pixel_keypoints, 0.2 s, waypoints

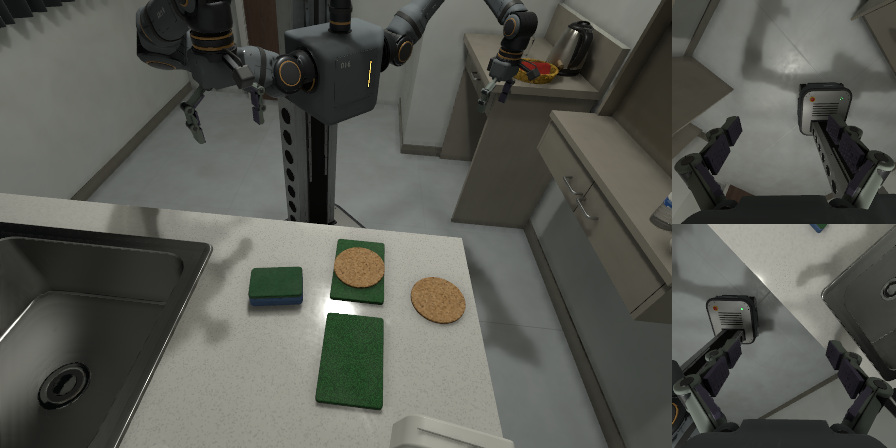R -195 -172 653, -3 72 70, -78 42 -47, 106. L 487 -368 1103, -3 72 70, -78 42 -47, 106. Camera 553, 3 -72 -70

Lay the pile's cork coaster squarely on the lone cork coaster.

hold
